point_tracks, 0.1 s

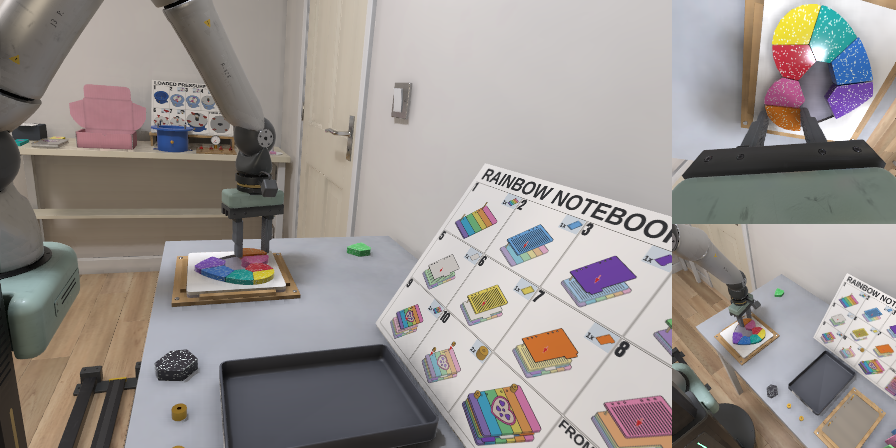R -168 49 857, -8 95 29, -83 10 -55, 46. Base. Camera 349, 8 -95 -29
0: (252.6, 189.2, 0.822)
1: (266.1, 245.6, 0.875)
2: (235.3, 249.8, 0.838)
base: (0.000, 0.000, 0.000)

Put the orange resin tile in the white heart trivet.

0: (253.1, 190.7, 0.823)
1: (265.3, 247.0, 0.875)
2: (237.3, 250.8, 0.842)
